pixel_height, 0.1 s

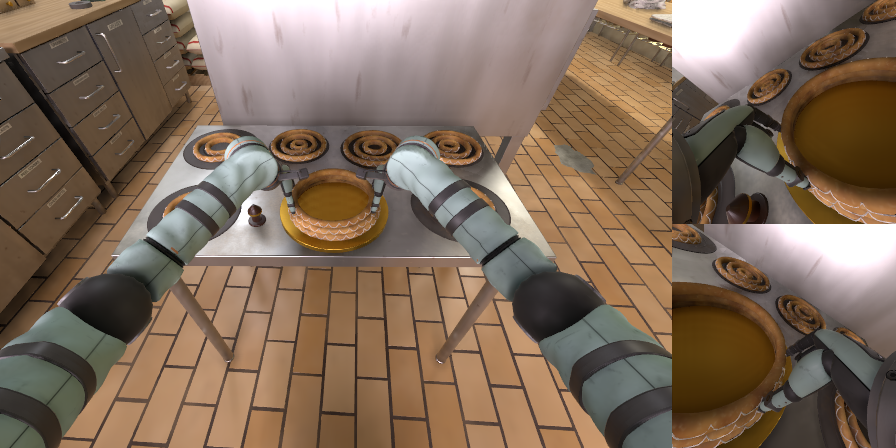R 88 460 527, -25 97 4, 13 -1 99, 47, tips 9 0 105, 11 81 106, 5 37 53. L -100 461 527, 25 97 4, 12 1 -99, 48, tips 9 1 105, 11 -81 106, 5 -38 53. Base. Head 0 33. Camera 516, 0 72 69, 100 0 0

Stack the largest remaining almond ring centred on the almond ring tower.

R372197053500500500485t504504501i501496501m500500500 L294197052500500500485t504495501i501505501m500500500 B500500500
